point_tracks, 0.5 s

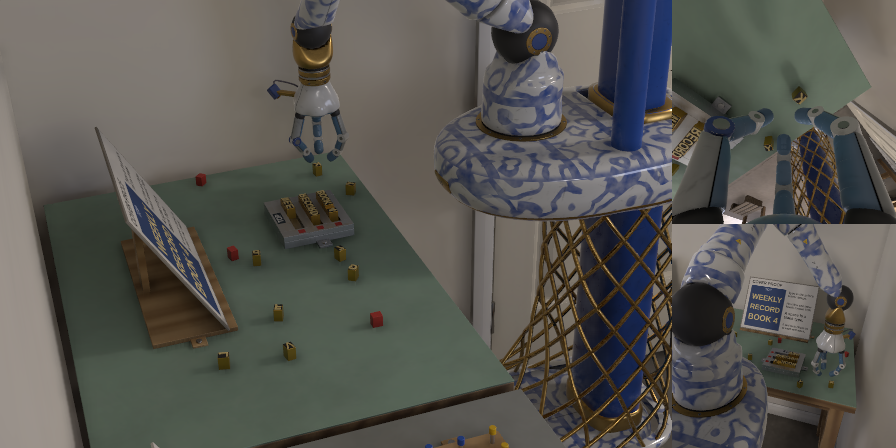R -32 -139 2112, 5 87 50, 82 -32 47, 30, tips 0 -23 146, 20 11 147, -21 12 146. Base. Camera 990, -5 -87 -50
0: (314.8, 93.7, 2.052)
1: (307.9, 154.8, 2.100)
2: (329.4, 147.3, 2.123)
3: (0.000, -0.023, 0.146)
4: (0.020, 0.011, 0.147)
5: (-0.021, 0.012, 0.146)
base: (0.000, 0.000, 0.000)

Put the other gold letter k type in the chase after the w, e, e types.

0: (309.1, 95.3, 2.085)
1: (300.7, 154.3, 2.137)
2: (324.4, 148.7, 2.154)
5: (-0.020, 0.012, 0.146)
